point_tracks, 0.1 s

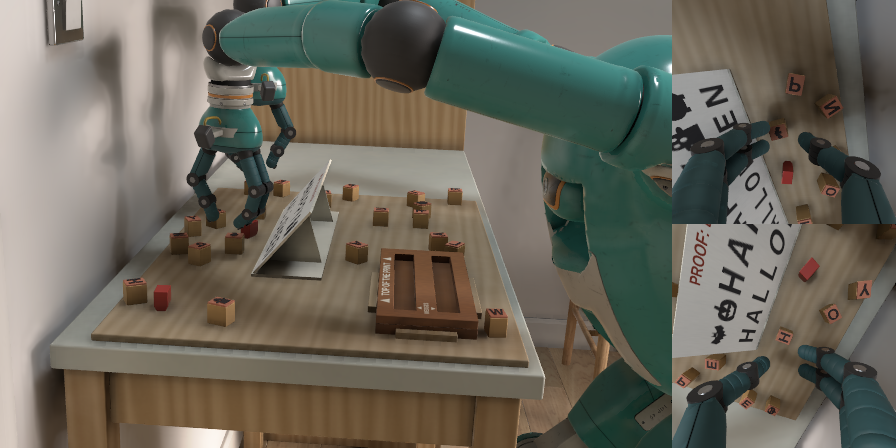R -124 -101 1347, -3 96 28, -94 7 -34, 30, tips 0 -24 145, 12 23 147, -12 23 147. L -147 -15 1174, -5 96 27, -92 -15 36, 30, tips 0 24 145, 12 -23 146, -12 -23 146. Base. Camera 382, 3 -96 -28
0: (256.3, 81.1, 1.314)
1: (271.3, 157.7, 1.356)
2: (240.4, 159.1, 1.339)
3: (0.000, -0.024, 0.145)
4: (0.012, 0.023, 0.147)
5: (-0.012, 0.023, 0.147)
10: (228.9, 124.8, 1.142)
11: (211.2, 209.5, 1.183)
12: (243.6, 214.9, 1.165)
13: (0.000, 0.024, 0.145)
14: (0.012, -0.023, 0.146)
15: (-0.012, -0.023, 0.146)
base: (0.000, 0.000, 0.000)

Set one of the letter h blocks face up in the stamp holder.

0: (258.4, 94.7, 1.318)
1: (273.8, 172.1, 1.350)
2: (242.0, 170.8, 1.352)
10: (228.9, 124.7, 1.142)
11: (211.1, 209.4, 1.184)
12: (243.7, 214.9, 1.165)
13: (0.000, 0.025, 0.146)
14: (0.012, -0.024, 0.147)
15: (-0.012, -0.024, 0.147)
